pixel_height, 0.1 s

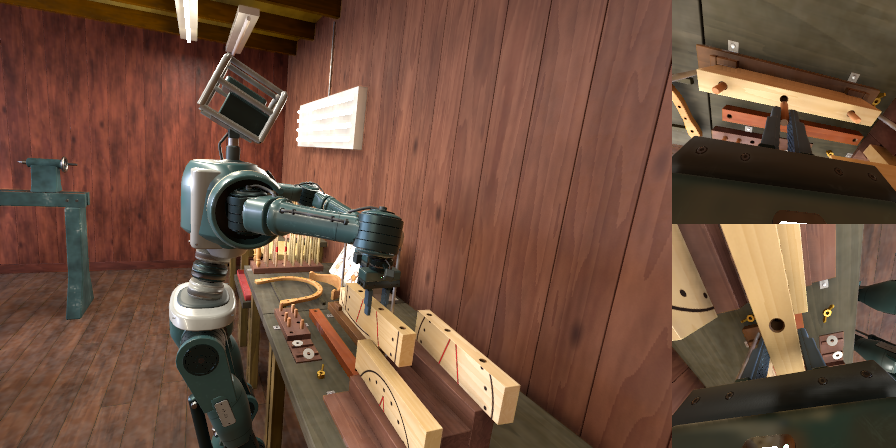R 147 425 964, -1 100 0, -93 -1 -36, 38. L 139 459 1273, -1 100 0, 35 0 -94, 11. Base. Camera 653, 2 19 98, 100 -8 0

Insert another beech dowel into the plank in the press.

R374308229500500500462 L362282193500500499489
